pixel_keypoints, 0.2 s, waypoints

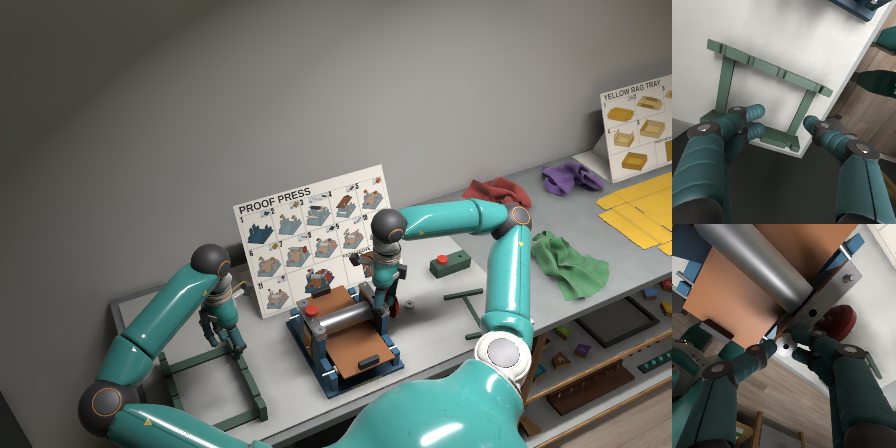R 108 185 1390, 0 77 64, 34 -60 72, 15, tips 0 -16 145, 12 16 146, -12 15 146. L -229 256 1274, 1 78 62, 70 43 -56, 42, tips 0 30 146, 12 -29 146, -12 -29 146. Base. Camera 1177, 0 -78 -63

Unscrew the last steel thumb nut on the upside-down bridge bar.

R549562500549623505544615496t500517492i500486495m500488495 L383620500399691500382667500t500500500i500499500m500500500 B500500500
